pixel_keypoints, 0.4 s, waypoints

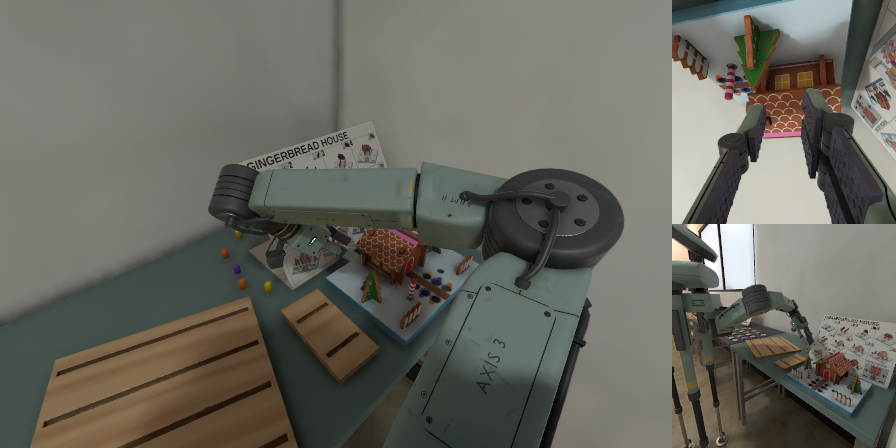R 16 49 604, 62 36 70, -50 -50 70, 29. Base. Camera 538, 0 -82 -57

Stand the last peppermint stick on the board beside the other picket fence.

R381510510439542525427523518 B500500500
